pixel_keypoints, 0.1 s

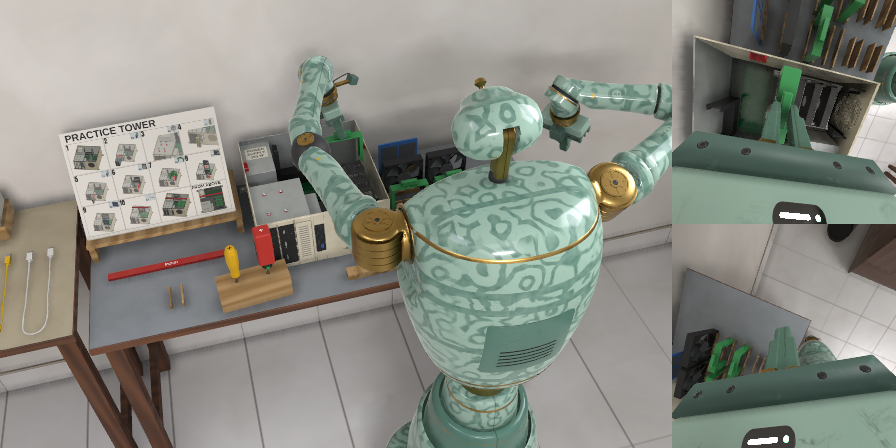R 583 -201 1798, 27 48 84, 75 44 -50, 0. L 13 -251 1935, 31 64 71, 23 67 -70, 11. Base. Camera 2238, -6 -71 -70

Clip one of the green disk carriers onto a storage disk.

R726339500 L490317505504370506503363503 B500500500
